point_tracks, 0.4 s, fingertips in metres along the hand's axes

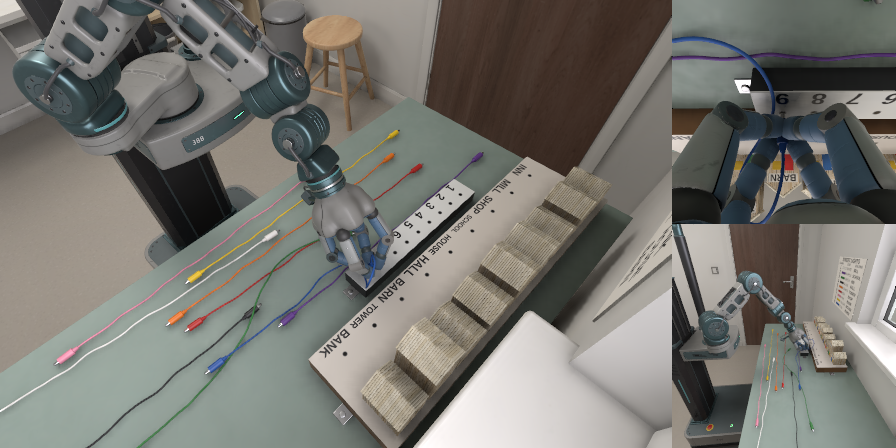R 58 72 700, 42 81 40, 90 -31 -32, 6, tips 0 -10 153, 8 0 152, 0 15 155, -17 0 156. Camera 1404, -5 -60 -80
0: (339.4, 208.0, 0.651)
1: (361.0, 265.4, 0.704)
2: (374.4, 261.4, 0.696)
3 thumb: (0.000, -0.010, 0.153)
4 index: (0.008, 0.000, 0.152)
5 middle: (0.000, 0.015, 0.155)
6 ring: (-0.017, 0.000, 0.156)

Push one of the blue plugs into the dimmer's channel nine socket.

0: (339.8, 212.6, 0.662)
1: (362.5, 268.4, 0.713)
2: (372.7, 265.4, 0.707)
3 thumb: (0.000, 0.002, 0.145)
4 index: (-0.013, 0.000, 0.137)
5 middle: (0.000, -0.013, 0.136)
6 ring: (0.013, 0.000, 0.136)
